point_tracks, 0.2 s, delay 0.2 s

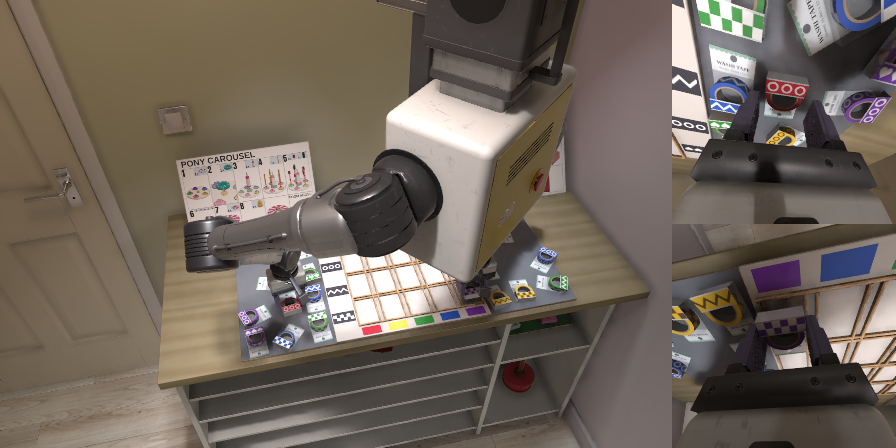R 364 166 1444, 5 73 68, -98 17 -11, 50. L -127 196 1454, 4 73 68, -94 26 -21, 56. Base. Camera 1183, -5 -73 -68
0: (476.3, 254.0, 1.362)
1: (482.7, 282.5, 1.448)
2: (458.0, 287.2, 1.440)
10: (283.4, 265.5, 1.372)
11: (274.7, 299.6, 1.446)
12: (301.7, 291.5, 1.462)
base: (0.000, 0.000, 0.000)

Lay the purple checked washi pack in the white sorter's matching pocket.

0: (475.6, 255.6, 1.365)
1: (481.9, 284.1, 1.451)
2: (457.5, 288.5, 1.443)
10: (283.7, 267.1, 1.376)
11: (275.0, 300.9, 1.450)
12: (301.9, 292.9, 1.466)
